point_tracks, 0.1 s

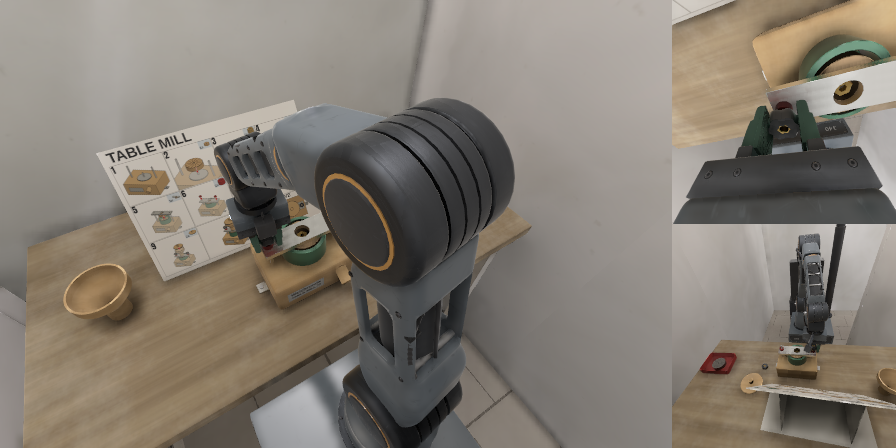R -135 28 634, 0 65 76, 91 -32 28, 31. Base. Camera 662, 0 -65 -76
0: (253.5, 192.7, 0.543)
1: (252.1, 242.0, 0.627)
2: (277.7, 233.1, 0.641)
base: (0.000, 0.000, 0.000)

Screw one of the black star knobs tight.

0: (252.7, 192.9, 0.543)
1: (259.6, 236.4, 0.636)
2: (269.9, 237.0, 0.635)
